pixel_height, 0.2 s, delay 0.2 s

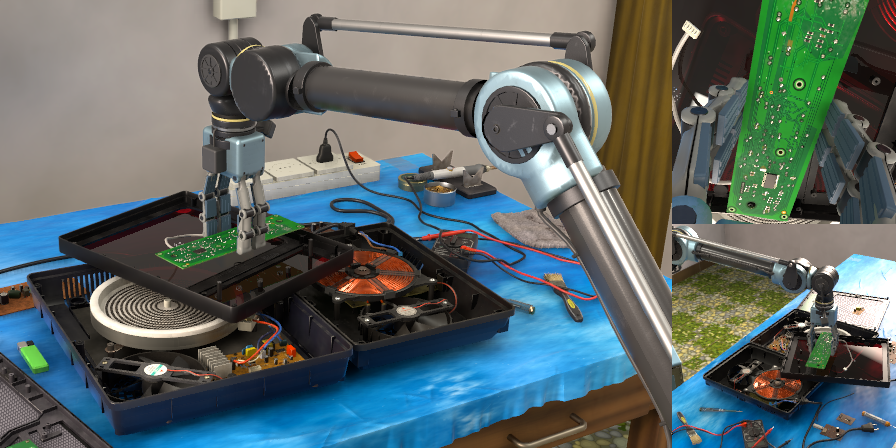R -128 653 1548, 0 100 1, 71 0 -70, 65. Camera 772, 1 38 92, 100 -4 0

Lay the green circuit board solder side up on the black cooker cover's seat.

R248235119500487499490
